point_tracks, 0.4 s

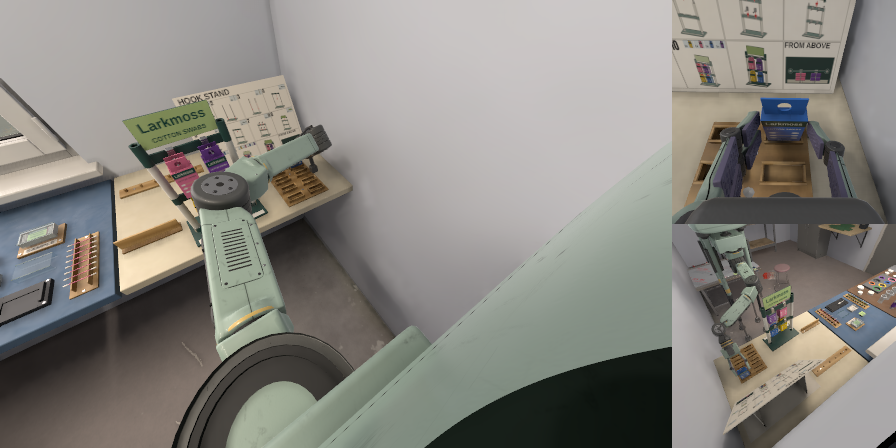R -159 -272 895, -42 -8 90, 83 -44 35, 60. Base. Camera 590, 0 -63 -77
0: (304.1, 148.6, 0.787)
1: (286.1, 158.4, 0.881)
2: (304.0, 151.8, 0.909)
base: (0.000, 0.000, 0.000)

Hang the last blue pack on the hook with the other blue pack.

0: (303.8, 148.6, 0.787)
1: (287.1, 157.9, 0.883)
2: (302.5, 152.2, 0.907)
